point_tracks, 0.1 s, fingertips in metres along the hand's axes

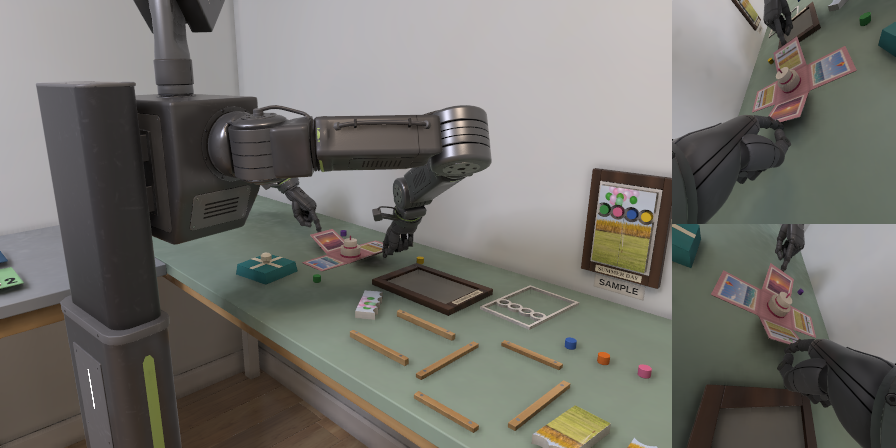R 141 88 1255, 4 98 19, -15 -18 97, 0, tips 27 66 79, 26 98 99, 4 34 54, -8 32 50, -18 31 46. L -96 13 1522, -8 95 32, -95 -17 26, 0, tips 28 -66 79, 26 -98 100, 4 -34 54, -8 -31 50, -19 -32 46. Base. Camera 480, -2 -96 -28
0: (394.5, 209.9, 1.233)
1: (396.6, 261.6, 1.246)
2: (394.3, 259.5, 1.265)
3 thumb: (0.027, 0.066, 0.079)
4 index: (0.026, 0.098, 0.099)
5 middle: (0.004, 0.034, 0.054)
6 ring: (-0.008, 0.032, 0.050)
7 little: (-0.018, 0.031, 0.046)
10: (303.8, 186.7, 1.484)
11: (297.8, 227.1, 1.524)
12: (304.4, 228.3, 1.519)
13 thumb: (0.028, -0.066, 0.079)
14 index: (0.026, -0.098, 0.100)
15 middle: (0.004, -0.034, 0.054)
16 ring: (-0.008, -0.031, 0.050)
17 little: (-0.019, -0.032, 0.046)
base: (0.000, 0.000, 0.000)

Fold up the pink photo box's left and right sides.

0: (397.3, 214.2, 1.229)
1: (399.3, 266.1, 1.242)
2: (397.0, 263.9, 1.261)
3 thumb: (0.028, 0.066, 0.079)
4 index: (0.025, 0.093, 0.102)
5 middle: (0.004, 0.033, 0.054)
6 ring: (-0.008, 0.031, 0.050)
10: (302.1, 189.7, 1.493)
11: (296.1, 229.7, 1.533)
12: (302.7, 230.9, 1.528)
14 index: (0.024, -0.092, 0.101)
16 ring: (-0.009, -0.031, 0.049)
17 little: (-0.018, -0.032, 0.046)
